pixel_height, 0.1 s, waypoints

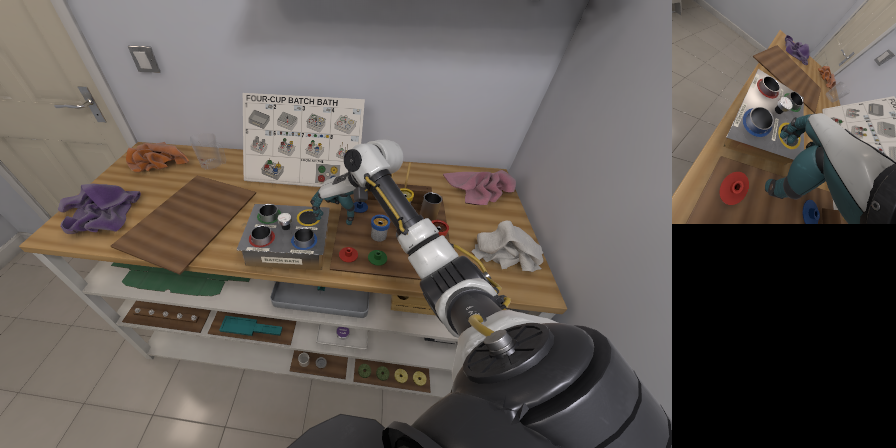R -6 562 591, 0 100 1, -95 -1 31, 67, tips 15 6 125, 24 88 125, 6 88 125, -10 40 66, -21 39 59. Base. Head -37 45. Camera 695, 0 71 71, 100 0 0

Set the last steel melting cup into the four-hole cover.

R361209129500537500499t500500500i500500500m500501500r500500500l500500500 B500500500 E502501
